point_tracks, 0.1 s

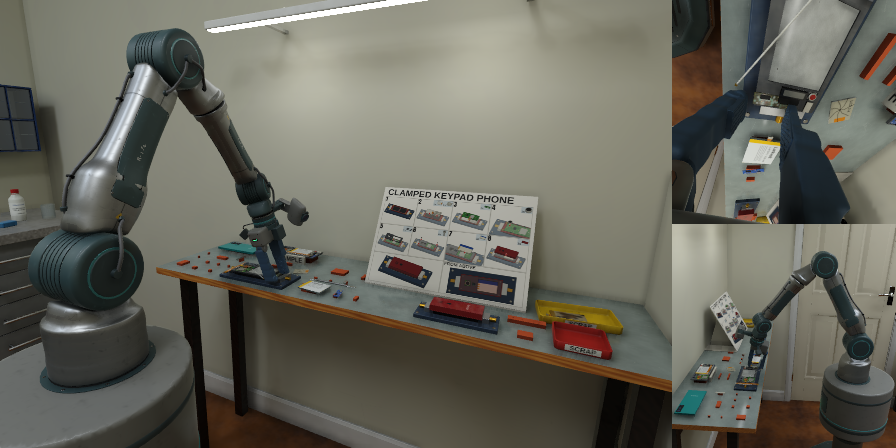R -155 133 1088, 27 92 30, 44 -39 81, 43. Base. Camera 405, 1 -98 -22
0: (267.8, 231.4, 1.053)
1: (275.1, 274.8, 1.063)
2: (287.2, 264.0, 1.114)
base: (0.000, 0.000, 0.000)

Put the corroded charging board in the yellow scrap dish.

0: (267.8, 231.5, 1.053)
1: (276.1, 274.0, 1.067)
2: (286.4, 265.0, 1.110)
